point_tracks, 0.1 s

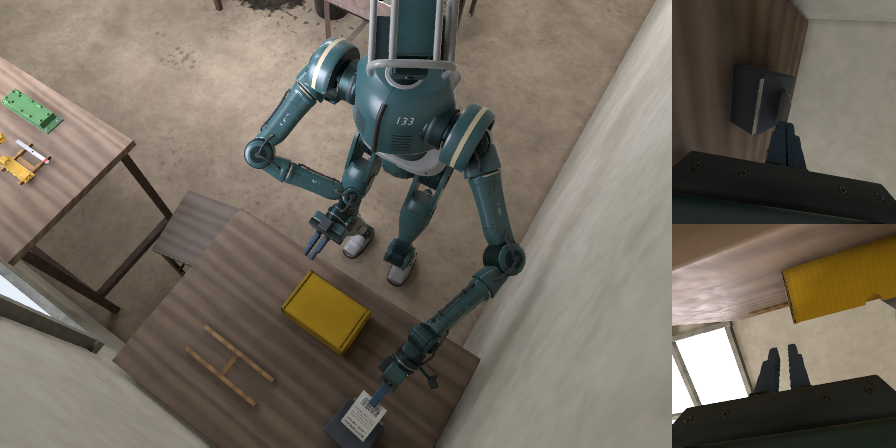R -78 89 1421, -58 80 -14, 80 52 -31, 13. L 99 450 1208, -56 81 19, -35 -2 -94, 0. Base. Camera 2227, -2 -43 -90
0: (332.2, 220.4, 1.437)
1: (304.6, 249.7, 1.426)
2: (313.3, 255.7, 1.415)
10: (401.6, 364.6, 1.185)
11: (372.8, 401.3, 1.199)
12: (375.0, 398.7, 1.218)
base: (0.000, 0.000, 0.000)

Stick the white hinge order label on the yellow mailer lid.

0: (332.1, 220.5, 1.437)
1: (304.6, 249.8, 1.426)
2: (313.2, 255.8, 1.416)
10: (402.9, 360.0, 1.159)
11: (373.4, 397.6, 1.173)
12: (375.7, 395.0, 1.191)
